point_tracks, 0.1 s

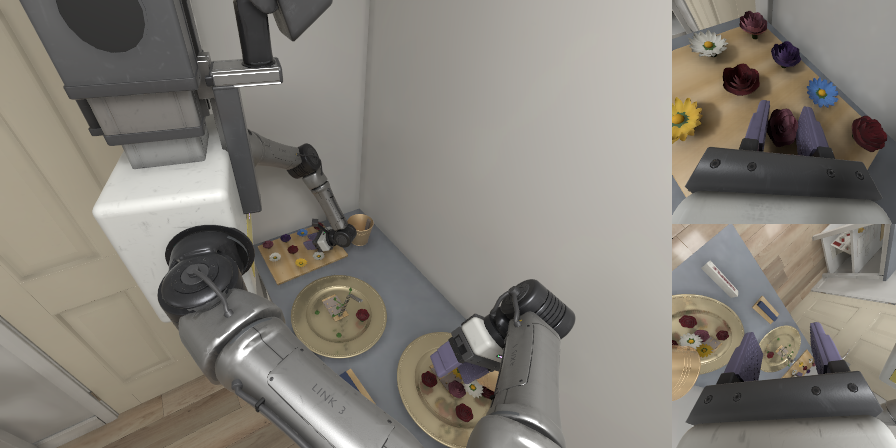R 208 253 571, -56 69 45, -81 -38 -44, 60. L -108 74 1339, -83 17 53, 32 -62 71, 35. Base. Camera 975, 0 -75 -66
0: (507.2, 329.2, 0.517)
1: (467.1, 370.1, 0.588)
2: (437.3, 361.9, 0.553)
10: (332.9, 236.5, 1.276)
11: (311.4, 236.6, 1.358)
12: (306.4, 245.4, 1.319)
base: (0.000, 0.000, 0.000)

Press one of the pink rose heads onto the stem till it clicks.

0: (507.2, 329.1, 0.517)
1: (467.0, 370.1, 0.588)
2: (437.3, 361.8, 0.553)
10: (332.9, 236.4, 1.276)
11: (311.4, 236.3, 1.359)
12: (306.3, 245.4, 1.319)
